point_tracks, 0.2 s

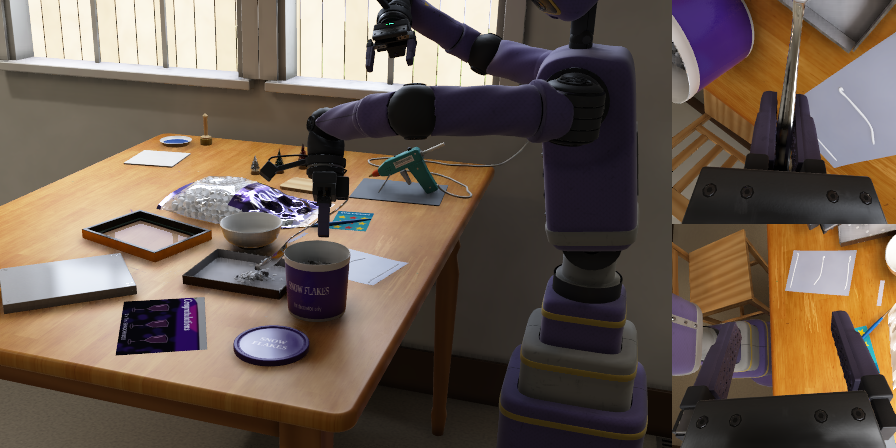R 101 -306 1596, -12 81 -57, -94 10 34, 68. L -21 9 1422, -3 99 -14, 1 14 99, 10. Camera 580, 1 -94 -34
0: (393.6, 18.0, 1.665)
1: (411.1, 56.8, 1.581)
2: (366.4, 64.5, 1.611)
10: (324.5, 158.6, 1.439)
11: (322.9, 229.7, 1.437)
12: (322.4, 227.3, 1.407)

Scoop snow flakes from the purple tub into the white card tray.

0: (393.6, 18.1, 1.665)
1: (411.1, 56.9, 1.581)
2: (366.4, 64.6, 1.611)
10: (322.0, 158.0, 1.441)
11: (322.1, 227.8, 1.420)
12: (319.3, 224.9, 1.401)
